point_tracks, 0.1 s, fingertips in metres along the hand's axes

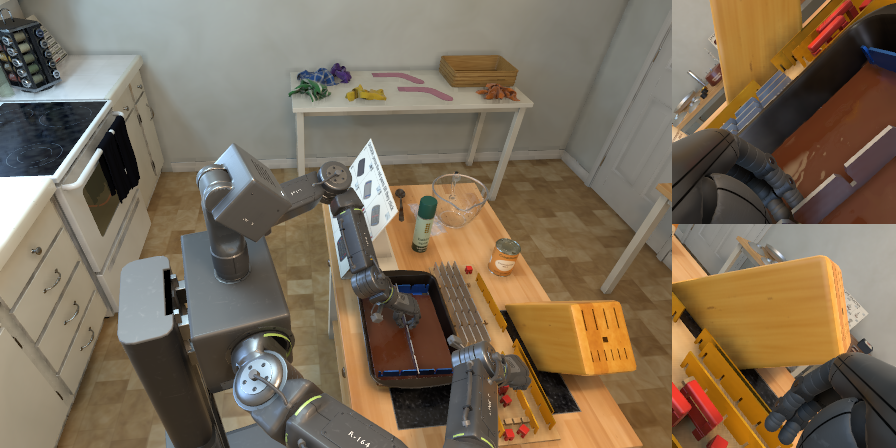R 361 339 905, 13 72 68, 92 -34 18, 13, tips 12 27 104, 20 52 105, 5 52 105, -8 33 55, -18 33 50. L 193 277 1151, 8 76 65, -99 11 -1, 9, tips 12 -28 104, 20 -51 105, 5 -50 105, -9 -34 52, -18 -33 47. Base. Camera 1894, 3 -77 -64
0: (511.2, 351.8, 0.823)
1: (495.8, 383.1, 0.902)
2: (508.6, 377.0, 0.908)
3 thumb: (0.012, 0.027, 0.104)
4 index: (0.020, 0.052, 0.105)
5 middle: (0.005, 0.052, 0.105)
6 ring: (-0.008, 0.033, 0.055)
7 little: (-0.018, 0.033, 0.050)
10: (406.6, 295.4, 1.074)
11: (399.8, 324.1, 1.151)
12: (410.3, 323.0, 1.152)
13 thumb: (0.012, -0.028, 0.104)
14 index: (0.020, -0.051, 0.105)
15 middle: (0.005, -0.050, 0.105)
16 ring: (-0.009, -0.034, 0.052)
17 little: (-0.018, -0.033, 0.047)
base: (0.000, 0.000, 0.000)

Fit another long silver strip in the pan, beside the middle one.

0: (511.2, 351.9, 0.823)
1: (495.8, 383.1, 0.902)
2: (508.6, 377.1, 0.908)
3 thumb: (0.012, 0.026, 0.104)
7 little: (-0.018, 0.033, 0.049)
10: (406.6, 295.2, 1.073)
11: (399.9, 323.9, 1.151)
12: (410.3, 322.8, 1.151)
13 thumb: (0.013, -0.028, 0.105)
14 index: (0.020, -0.050, 0.105)
16 ring: (-0.009, -0.034, 0.053)
17 little: (-0.018, -0.033, 0.048)
